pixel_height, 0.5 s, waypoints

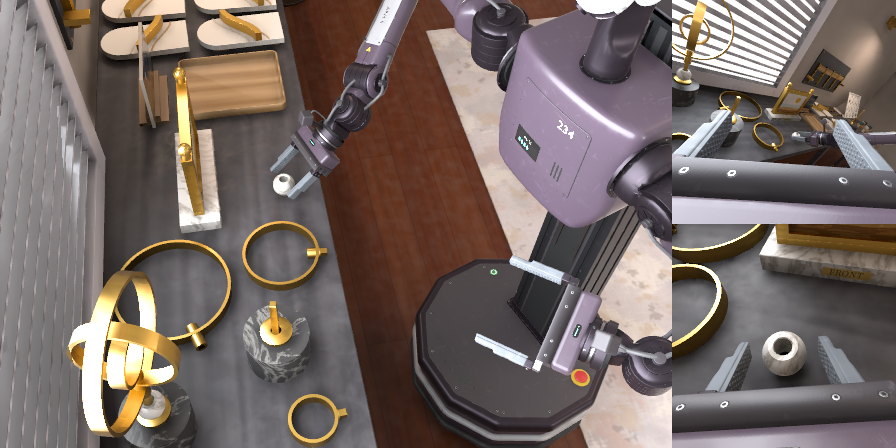R -98 1193 995, -68 62 -39, -49 0 87, 72. L 242 865 504, -86 8 51, 43 -42 80, 110. Camera 1223, 1 81 59, 100 -1 0

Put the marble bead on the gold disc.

R282185016500499500500 L501301358500500500500
